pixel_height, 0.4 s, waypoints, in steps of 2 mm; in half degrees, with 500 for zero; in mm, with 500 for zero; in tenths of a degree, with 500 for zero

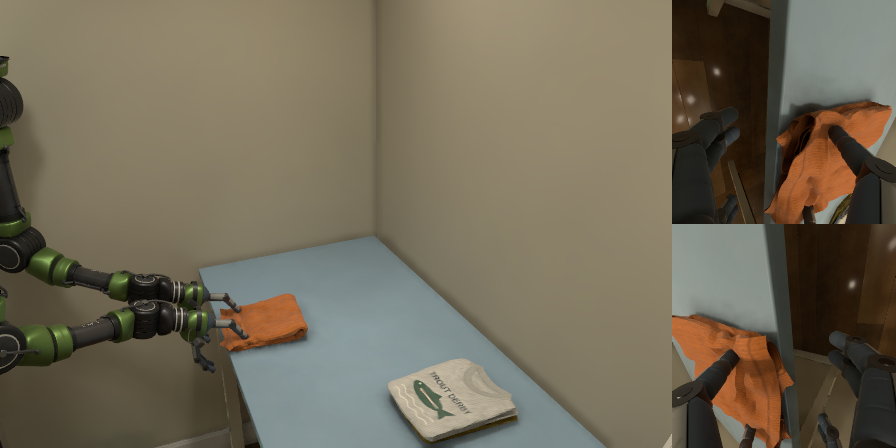R -313 896 1274, 54 82 20, -77 58 -28, 99, tips 0 -58 146, 12 57 147, -12 57 147. L -353 895 1406, 54 82 20, 77 -57 29, 99, tips 0 58 146, 12 -58 147, -12 -57 147. Base. Camera 1693, -1 39 92, 100 3 0

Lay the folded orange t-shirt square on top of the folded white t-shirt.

R229349399500500500500t500500500i500500500m500500500 L222321399t500500500i500500500m500500500
